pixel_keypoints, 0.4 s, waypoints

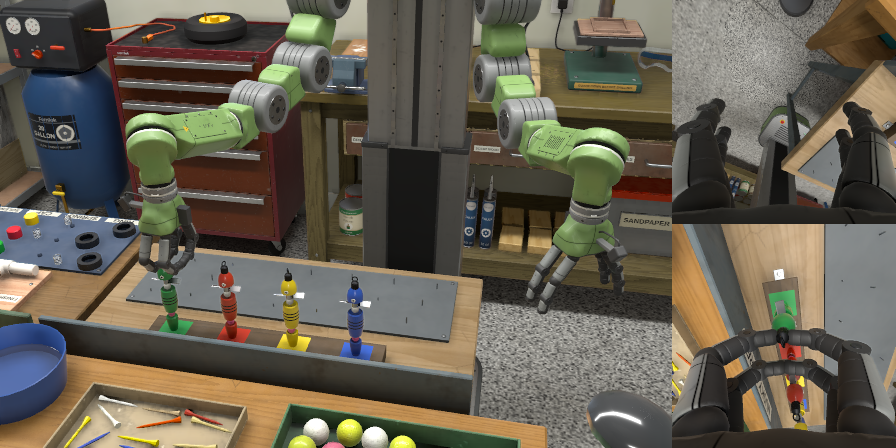R -299 81 1289, 3 87 50, 36 -47 81, 5, tips 19 -12 130, 18 10 130, -18 5 129, -18 -5 129. L 410 116 1203, 3 87 50, -95 18 -26, 126, tips 18 74 147, 18 -74 147, -18 -74 147, -18 74 147. Base. Camera 871, -2 -87 -50

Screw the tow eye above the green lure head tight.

R318484492323570499334568486t499513491i500479485m500482487r500518487 L746509500 B500500500
